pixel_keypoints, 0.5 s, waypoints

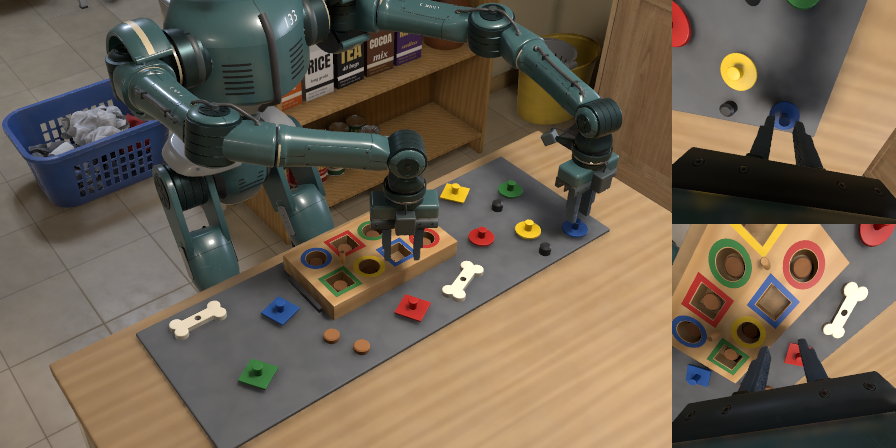R 114 48 1445, 2 76 65, 100 -2 -1, 39. L 456 -23 1578, 2 76 65, 82 -38 43, 27. Base. Camera 1073, -2 -76 -65

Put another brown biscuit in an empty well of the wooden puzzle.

R528563436508643439545642439 B500500500
